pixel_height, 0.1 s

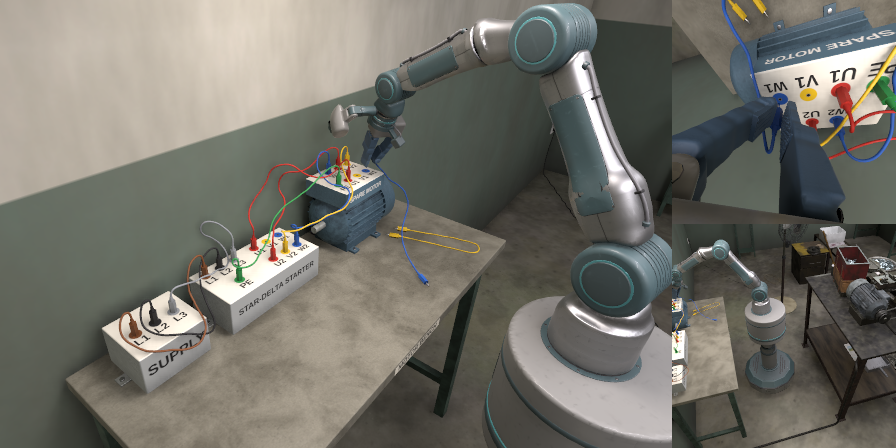R 106 491 1166, -19 91 36, -93 -4 -37, 11. Base. Camera 731, 2 52 86, 100 -4 0

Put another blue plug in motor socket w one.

R366160235500500500489 B500500500
